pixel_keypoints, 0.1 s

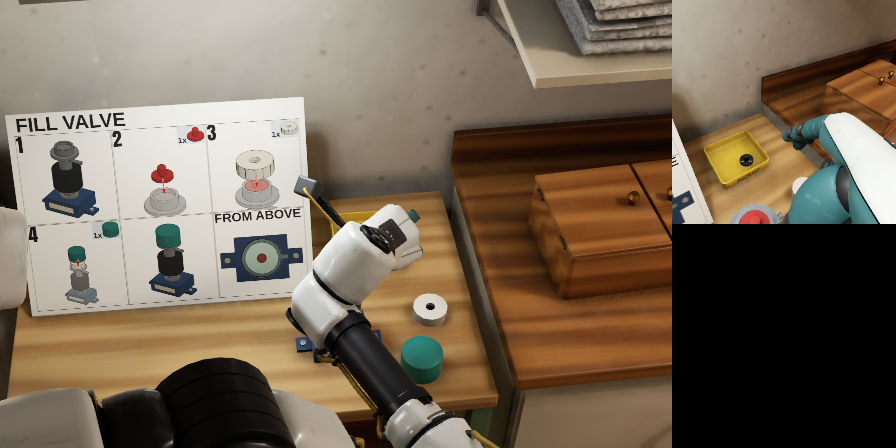R 37 28 1366, -28 28 92, 75 -54 39, 96, tips 15 -12 123, 24 105 124, 6 106 126, -10 40 66, -21 39 59. Base. Camera 1187, 0 -70 -71

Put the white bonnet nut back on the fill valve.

R557487498496564498558491499t500508501i500494500m500494500r500499500l501500499 B500500500
